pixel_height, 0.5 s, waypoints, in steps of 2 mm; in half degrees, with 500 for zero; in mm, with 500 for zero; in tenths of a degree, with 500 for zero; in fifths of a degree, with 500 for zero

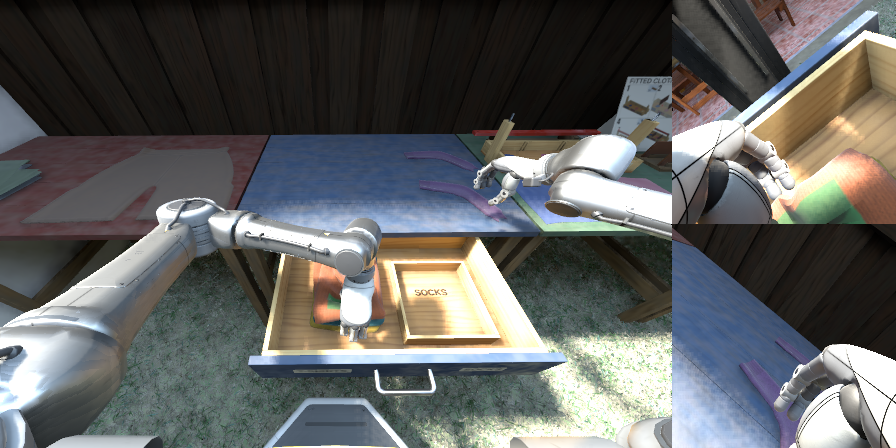R 420 385 504, -4 98 21, -16 -21 96, 44, tips 14 21 134, 24 80 135, 6 81 135, -11 81 131. L 31 567 235, 1 98 20, 5 -20 98, 38, tips 14 -23 134, 25 -77 135, 6 -77 135, -11 -77 132. Base. Head 0 45. Camera 1303, 0 71 70, 100 0 0

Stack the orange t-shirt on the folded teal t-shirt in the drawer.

R485192459500500500499t500500500 L347307393494495500505t500502500i500496500m500496500r500496500 B500500500 E499500
